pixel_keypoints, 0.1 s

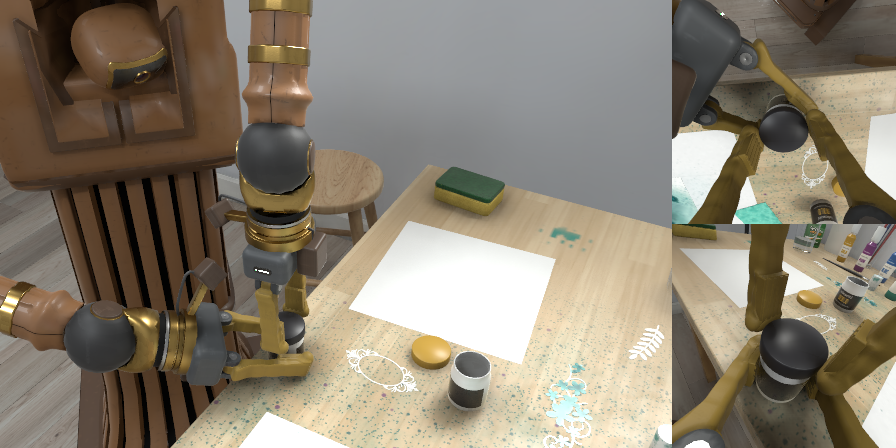R -50 142 751, 91 13 40, 27 55 -79, 35. L -56 108 725, 0 82 57, 34 -53 78, 45. Camera 1314, 0 -82 -57

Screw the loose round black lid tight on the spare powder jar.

R353674499452662495461703505 L445516504471633486428660522
